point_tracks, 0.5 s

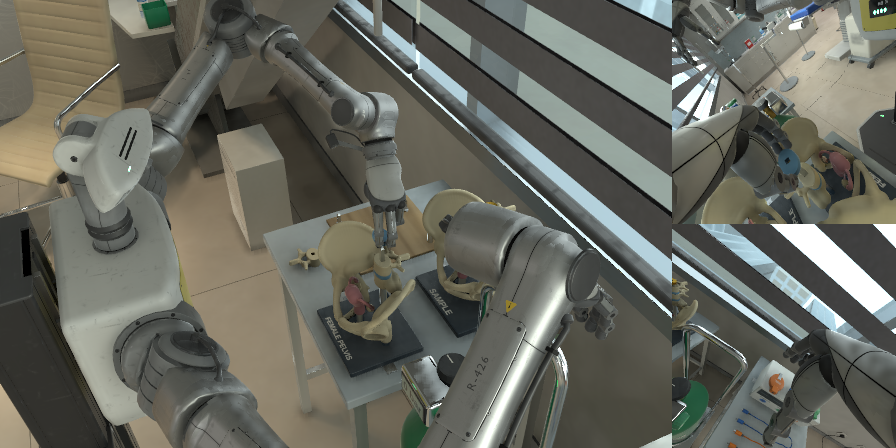R 263 137 832, 6 77 64, 93 -28 25, 104, tips 9 -10 133, 25 112 135, 7 113 135, -11 113 131. L 88 17 1303, 7 79 61, -18 -60 78, 39, tips 14 -22 134, 26 -75 135, 6 -78 135, -11 -47 60. Base. Camera 1117, -7 -77 -64
0: (559.4, 262.6, 0.756)
1: (502.3, 348.9, 0.817)
2: (586.0, 316.7, 0.848)
3: (0.009, -0.010, 0.133)
4: (0.025, 0.112, 0.135)
5: (0.007, 0.113, 0.135)
6: (-0.011, 0.113, 0.131)
10: (378.5, 181.1, 1.229)
11: (376.7, 222.8, 1.326)
12: (383.6, 240.9, 1.280)
13: (0.014, -0.022, 0.134)
14: (0.026, -0.075, 0.135)
15: (0.006, -0.078, 0.135)
16: (-0.011, -0.047, 0.060)
base: (0.000, 0.000, 0.000)

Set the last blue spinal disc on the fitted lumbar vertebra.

0: (559.3, 262.2, 0.756)
1: (502.2, 348.5, 0.817)
2: (585.9, 316.3, 0.848)
10: (378.8, 185.8, 1.240)
11: (377.6, 229.9, 1.329)
12: (382.7, 243.1, 1.294)
13: (0.013, -0.037, 0.132)
14: (0.025, -0.070, 0.134)
15: (0.006, -0.070, 0.133)
16: (-0.011, -0.046, 0.060)
